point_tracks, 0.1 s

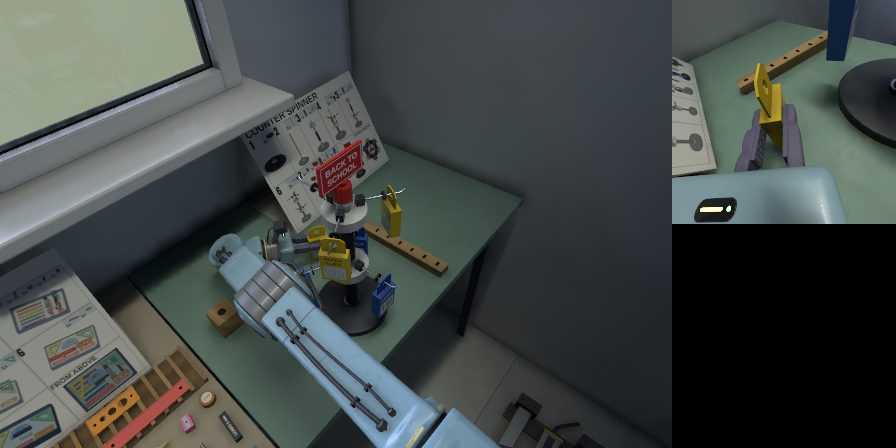R -53 50 941, 96 -12 27, 28 65 -71, 18. Base. Camera 738, -8 -72 -69
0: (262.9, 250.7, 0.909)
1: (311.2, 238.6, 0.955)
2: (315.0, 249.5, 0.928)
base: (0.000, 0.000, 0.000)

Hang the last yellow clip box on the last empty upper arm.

0: (262.1, 248.1, 0.903)
1: (311.6, 238.5, 0.942)
2: (313.7, 244.3, 0.928)
